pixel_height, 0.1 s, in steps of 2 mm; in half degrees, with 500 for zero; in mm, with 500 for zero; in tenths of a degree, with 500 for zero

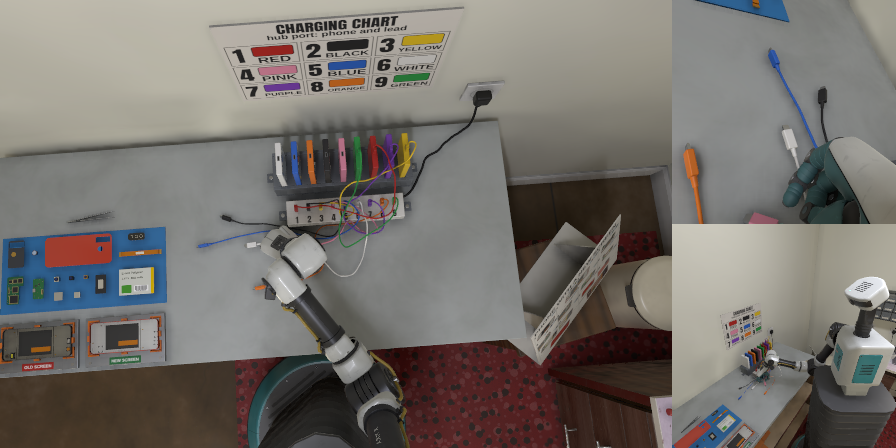R -141 1243 125, 12 98 -18, -79 20 58, 6, tips 18 32 106, 18 62 107, 6 43 74, -10 40 66, -21 39 59. Base. Camera 2091, -1 99 17, 100 1 0

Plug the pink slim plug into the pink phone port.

R282259422504499487501t500499501i500501500m500500500r500500500l500500501 B500500500
